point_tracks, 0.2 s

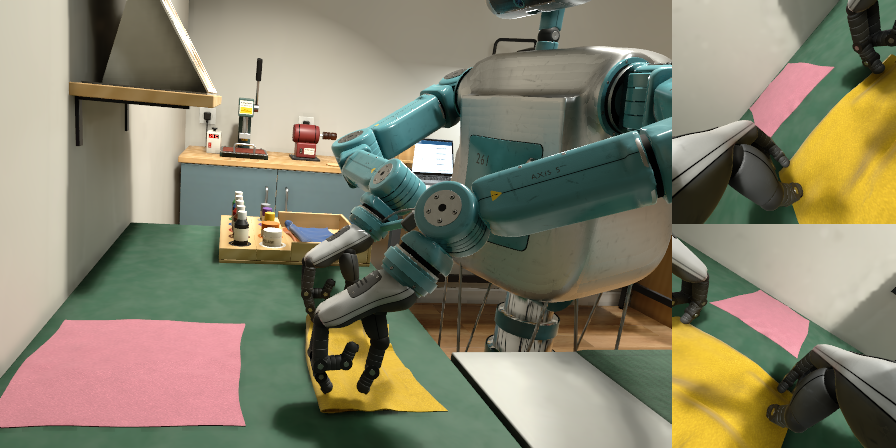R -13 135 769, -4 100 3, -99 -3 -13, 10, tips 15 29 124, 15 65 125, 6 44 74. L 10 181 585, -6 98 16, 99 4 12, 15, tips 15 -26 124, 15 -68 125, 6 -44 74. Base. Camera 1131, 9 -97 -22
0: (329.3, 232.9, 0.765)
1: (336.5, 312.3, 0.771)
2: (316.5, 312.1, 0.767)
3: (0.015, 0.029, 0.124)
4: (0.015, 0.065, 0.125)
5: (0.006, 0.044, 0.074)
10: (350.4, 279.6, 0.565)
11: (359.0, 380.6, 0.587)
12: (328.8, 380.6, 0.582)
13: (0.015, -0.026, 0.124)
14: (0.015, -0.068, 0.125)
15: (0.006, -0.044, 0.074)
base: (0.000, 0.000, 0.000)

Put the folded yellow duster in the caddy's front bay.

0: (327.6, 238.5, 0.768)
1: (334.7, 317.6, 0.773)
2: (314.7, 317.5, 0.769)
3: (0.015, 0.030, 0.124)
5: (0.006, 0.043, 0.074)
10: (348.0, 286.9, 0.566)
11: (356.8, 387.3, 0.588)
12: (326.1, 387.4, 0.584)
13: (0.015, -0.025, 0.124)
14: (0.015, -0.067, 0.125)
